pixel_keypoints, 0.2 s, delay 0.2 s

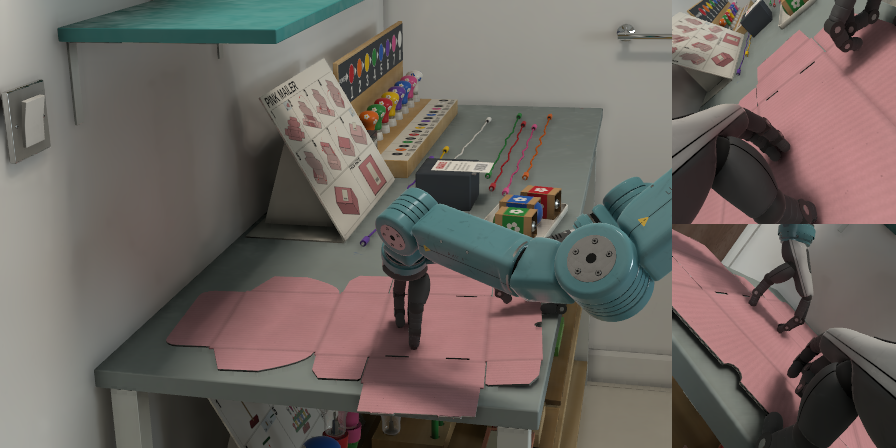R 281 129 1678, -29 91 29, -96 -27 -12, 29, tips 16 16 107, 16 77 108, 6 43 74. L 108 150 1607, 2 95 31, 6 30 -95, 60, tips 15 -9 124, 21 -85 125, 4 -84 125. Base. Camera 653, -3 -95 -30

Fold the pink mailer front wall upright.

R726516501695626499670606498t500502499i500500499m500500500 L575548500579684498571649501t503505500i500500500m500498501 B500500500
